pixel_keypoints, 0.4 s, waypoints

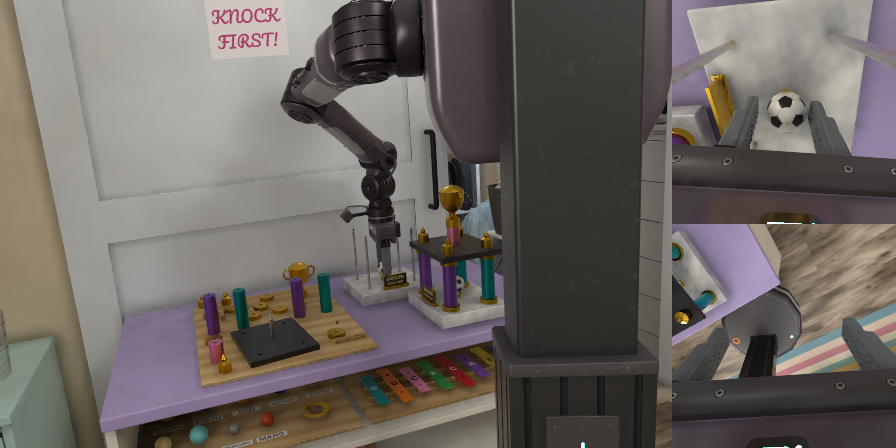R 504 -151 1086, 9 97 20, 99 -7 -14, 110. L 123 110 1341, 9 97 20, -13 -19 97, 48. Base. Camera 459, -9 -97 -21

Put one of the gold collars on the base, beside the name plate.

R742301501709394501775386501 L535422479535489477540496482 B500500500
